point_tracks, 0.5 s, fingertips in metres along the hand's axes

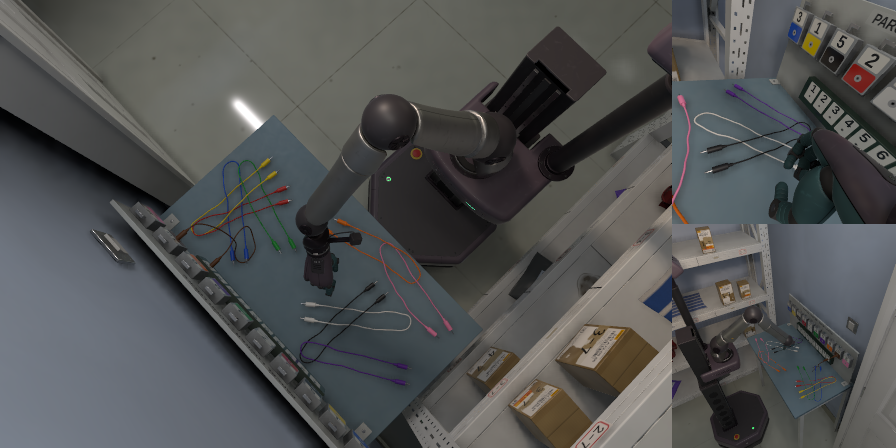R -3 138 1379, 27 17 95, -15 98 -13, 9, tips 18 30 106, 18 64 108, 6 44 74, -10 40 66, -21 39 59. Base. Camera 1497, 0 -15 -99
0: (320.4, 271.2, 1.265)
1: (334.6, 269.5, 1.381)
2: (332.9, 280.2, 1.377)
3 thumb: (0.018, 0.030, 0.106)
4 index: (0.018, 0.064, 0.108)
5 middle: (0.006, 0.044, 0.074)
6 ring: (-0.010, 0.040, 0.066)
7 little: (-0.021, 0.039, 0.059)
base: (0.000, 0.000, 0.000)

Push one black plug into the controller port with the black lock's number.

0: (358.5, 292.8, 1.306)
1: (361.3, 284.2, 1.426)
2: (367.1, 292.9, 1.422)
3 thumb: (0.017, 0.030, 0.106)
4 index: (0.017, 0.064, 0.108)
5 middle: (0.006, 0.044, 0.073)
